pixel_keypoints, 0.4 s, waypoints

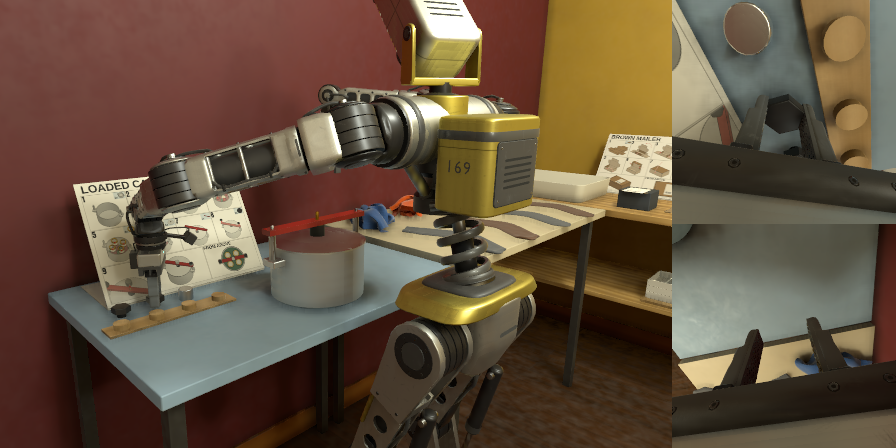R -17 -165 1523, 0 97 24, -69 -18 70, 48. L -406 167 1159, -1 97 25, 23 24 -94, 33. Base. Camera 469, 0 -97 -24

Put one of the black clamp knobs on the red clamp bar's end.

R494354500 L362467516365548520365539511 B500500500
